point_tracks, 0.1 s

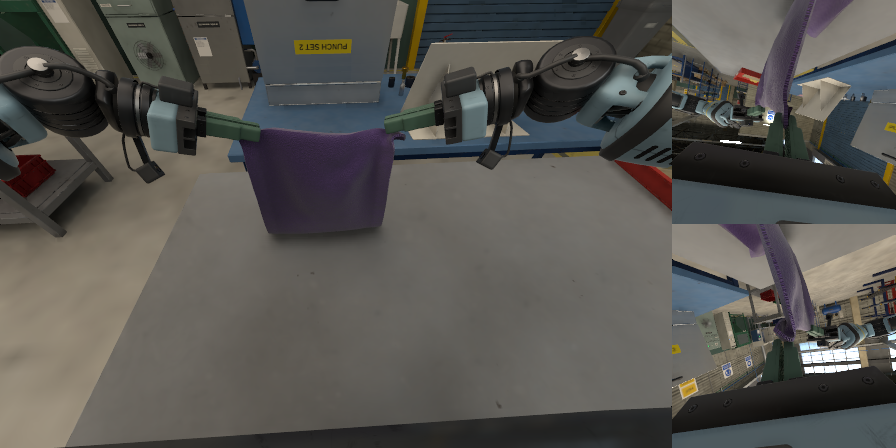R 91 -159 382, -91 7 41, -24 73 -65, 3. L -132 -144 375, 88 1 47, -33 -70 63, 5. Base. Head -3 48. Camera 476, 0 -67 -74
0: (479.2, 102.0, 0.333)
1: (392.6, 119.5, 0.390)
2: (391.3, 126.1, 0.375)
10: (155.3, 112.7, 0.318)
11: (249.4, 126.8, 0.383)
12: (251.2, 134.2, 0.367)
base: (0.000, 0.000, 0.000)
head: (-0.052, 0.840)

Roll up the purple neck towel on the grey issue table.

0: (480.6, 134.8, 0.333)
1: (393.8, 148.6, 0.390)
2: (392.7, 155.9, 0.376)
10: (156.5, 146.0, 0.319)
11: (250.4, 156.0, 0.383)
12: (251.8, 163.7, 0.369)
